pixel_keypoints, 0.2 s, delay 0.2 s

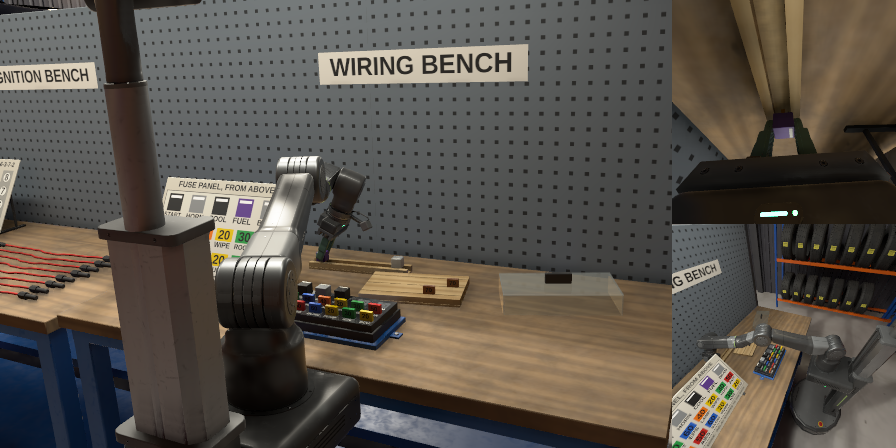R -36 83 1984, -34 84 42, -40 28 -87, 27. Base. Camera 659, -6 -96 -27

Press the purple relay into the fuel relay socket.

R499473495489524493483530498 B500500500
